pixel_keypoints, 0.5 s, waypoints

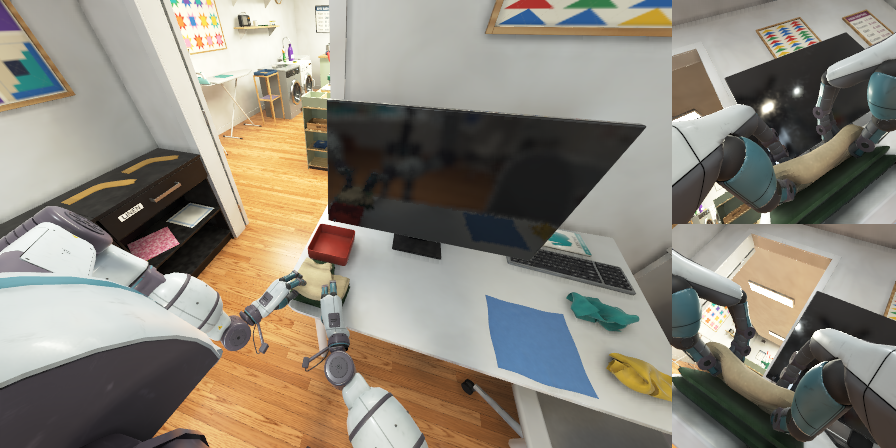R -27 257 813, -7 -13 99, -4 -99 -13, 24, tips 21 36 153, 30 80 155, 6 80 155. L -137 233 834, 52 -1 86, -37 90 23, 14, tips 22 -41 153, 30 -76 154, 6 -76 154. Base. Head 25 43. Camera 1080, 0 -73 -68

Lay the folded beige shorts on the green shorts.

R493629500492615501491593499t500494500i500502500m500502500 L439605500460599501464584498t500508500i500494500m500495501 B500500500
